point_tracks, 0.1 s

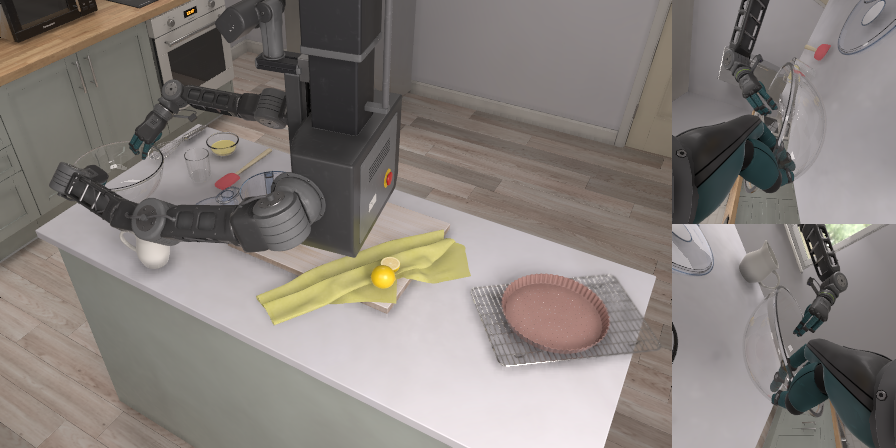R -623 -228 1982, -51 63 59, -30 51 -81, 0, tips 19 38 124, 28 53 125, 2 51 125, -12 52 121. L -712 -88 1810, -40 45 80, -44 67 -60, 0, tips 15 -37 124, 22 -52 126, 7 -51 126, -10 -42 57. Base. Camera 1180, -2 -77 -63
0: (153.9, 125.2, 1.911)
1: (142.9, 150.8, 1.990)
2: (139.5, 153.4, 1.973)
3: (0.019, 0.038, 0.124)
4: (0.028, 0.053, 0.125)
5: (0.002, 0.051, 0.125)
6: (-0.012, 0.052, 0.121)
10: (96.3, 171.8, 1.714)
11: (90.4, 195.1, 1.804)
12: (95.0, 190.7, 1.816)
13: (0.015, -0.037, 0.124)
14: (0.022, -0.052, 0.126)
15: (0.007, -0.051, 0.126)
16: (-0.010, -0.042, 0.057)
base: (0.000, 0.000, 0.000)

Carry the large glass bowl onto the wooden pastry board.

0: (152.5, 118.8, 1.899)
1: (141.5, 144.7, 1.977)
2: (138.0, 147.3, 1.961)
3: (0.018, 0.069, 0.109)
4: (0.020, 0.036, 0.116)
5: (0.005, 0.041, 0.120)
6: (-0.012, 0.050, 0.120)
10: (93.7, 165.6, 1.700)
11: (87.7, 189.5, 1.790)
12: (92.4, 185.0, 1.802)
13: (0.019, -0.067, 0.110)
14: (0.019, -0.033, 0.118)
15: (0.005, -0.035, 0.116)
16: (-0.010, -0.042, 0.056)
